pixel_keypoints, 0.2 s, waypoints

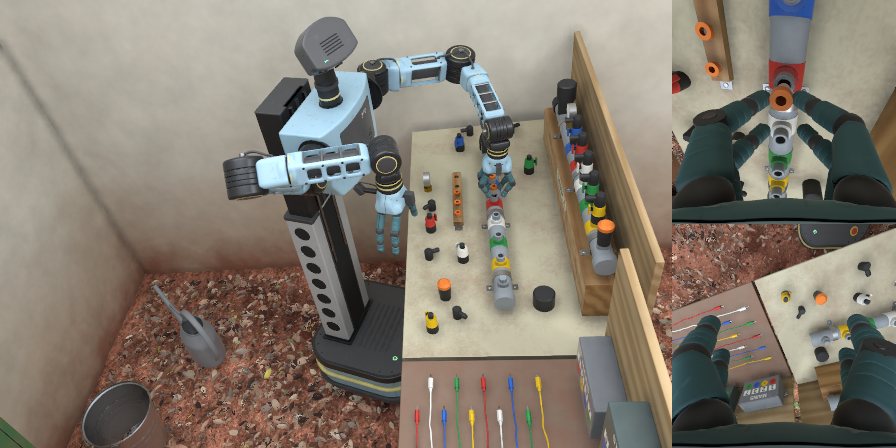R 147 12 1423, 20 71 67, 41 -68 61, 112, tips 19 -66 131, 19 66 131, -19 66 131, -19 -66 131. L 486 -105 1827, 14 73 67, 99 -6 -14, 18, tips 19 15 132, 19 -20 132, -19 -22 131, -19 22 131. Base. Camera 1380, -20 -72 -67

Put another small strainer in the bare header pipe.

R553450500551535500570478500 L660404504662450504654451503t500497500i500503499m500500500r500500500 B500500500
